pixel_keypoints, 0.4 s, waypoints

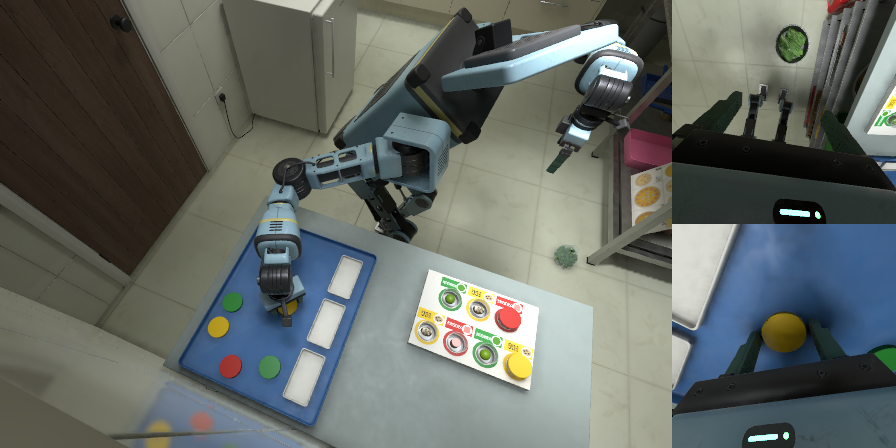R -141 235 1013, 0 50 87, -88 40 -23, 67. L 625 -196 984, 0 50 86, -52 74 -43, 110. Base. Camera 1009, 0 -50 -86

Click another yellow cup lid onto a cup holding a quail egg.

R445597494461610493440626497 L745347500 B500500500
